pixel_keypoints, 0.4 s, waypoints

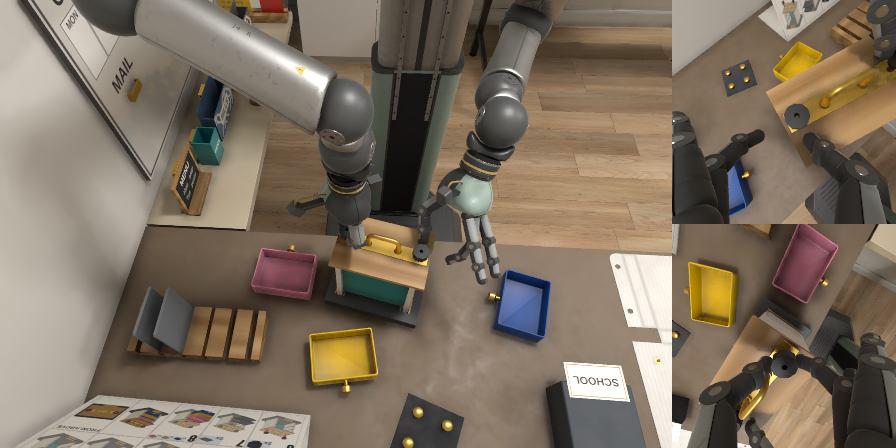R 20 11 774, 2 50 86, -39 -79 47, 22, tips 0 -20 144, 23 89 140, 0 19 146, -23 78 145. L 183 40 762, -30 84 46, -64 -53 55, 43, tips 0 31 145, 23 -102 130, 0 -30 147, -23 -102 129. Base. Camera 1661, -3 -51 -86

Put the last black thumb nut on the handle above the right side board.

R510454503513519507506500498t500522490i500500500m500464481r500501499 L628449513585520516616553510t500508502i500498498m500500500r500499499 B500500500
